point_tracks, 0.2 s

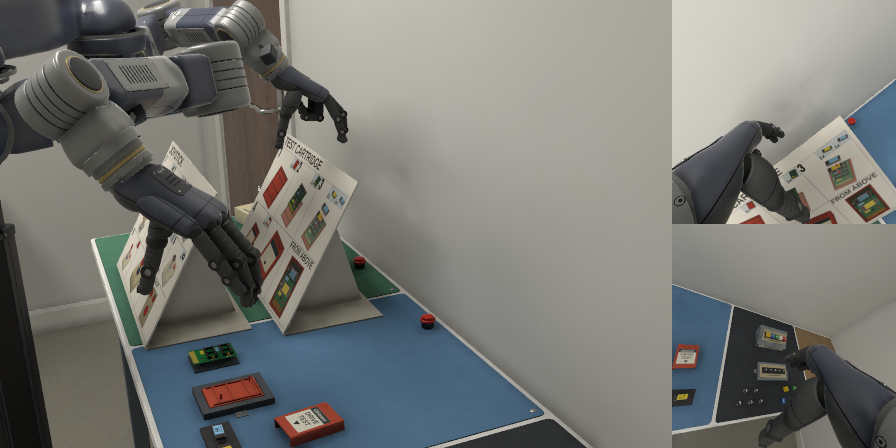R -146 66 856, 3 94 33, 99 2 -15, 96, tips 15 -12 123, 21 106 124, 4 106 125, -13 107 122, -28 104 102. L -46 -154 1470, 4 94 33, -96 13 -26, 96, tips 15 12 123, 24 -106 124, 6 -107 125, -10 -40 66, -21 -39 60. Base. Camera 666, -4 -94 -34
0: (186.4, 176.0, 0.816)
1: (145.1, 283.4, 0.865)
2: (250.5, 286.5, 0.847)
3: (0.015, -0.012, 0.123)
4: (0.021, 0.106, 0.124)
5: (0.004, 0.106, 0.125)
6: (-0.013, 0.107, 0.122)
7: (-0.028, 0.104, 0.102)
10: (306.7, 71.9, 1.430)
11: (278.7, 141.4, 1.455)
12: (340.3, 135.0, 1.485)
13: (0.015, 0.012, 0.123)
14: (0.024, -0.106, 0.124)
15: (0.006, -0.107, 0.125)
16: (-0.010, -0.040, 0.066)
17: (-0.021, -0.039, 0.060)
base: (0.000, 0.000, 0.000)

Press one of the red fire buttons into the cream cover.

0: (186.6, 175.9, 0.816)
1: (145.2, 283.3, 0.865)
2: (250.7, 286.4, 0.847)
10: (325.0, 69.4, 1.430)
11: (302.1, 138.4, 1.457)
12: (352.7, 133.1, 1.482)
13: (0.015, -0.005, 0.124)
14: (0.024, -0.089, 0.125)
15: (0.006, -0.094, 0.125)
16: (-0.010, -0.041, 0.066)
